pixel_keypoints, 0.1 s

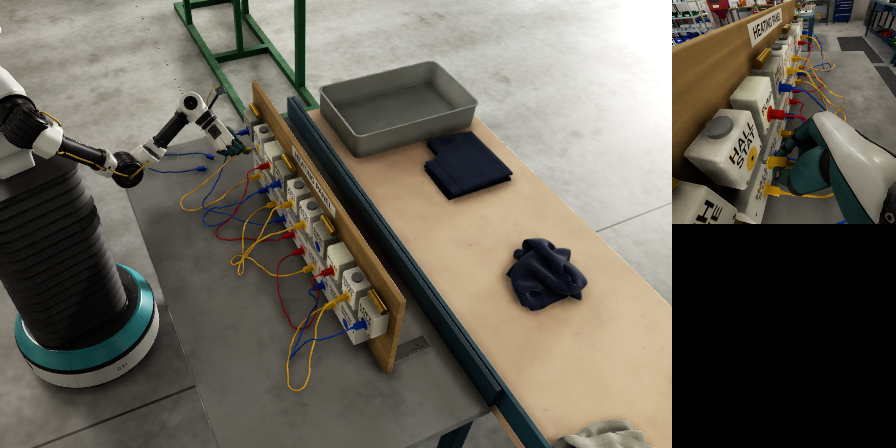R -302 -245 2029, 58 39 72, 34 69 -64, 2, tips 13 35 124, 17 58 126, 6 45 63, -10 43 56, -22 42 51. Base. Camera 1506, 4 -69 -72

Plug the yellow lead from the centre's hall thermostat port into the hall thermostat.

R383359503410385499410389502t504523491i502476490m500499500r500500500l500500500
